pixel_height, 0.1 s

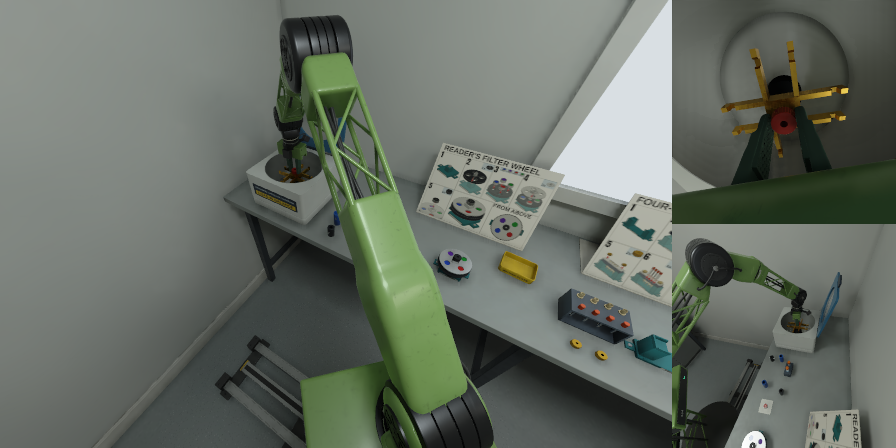R -177 660 948, 0 100 0, 89 0 -45, 28. Base. Head -12 46. Camera 794, 0 72 69, 100 0 0

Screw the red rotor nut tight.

R294171134500541500490 B500500500 E501499
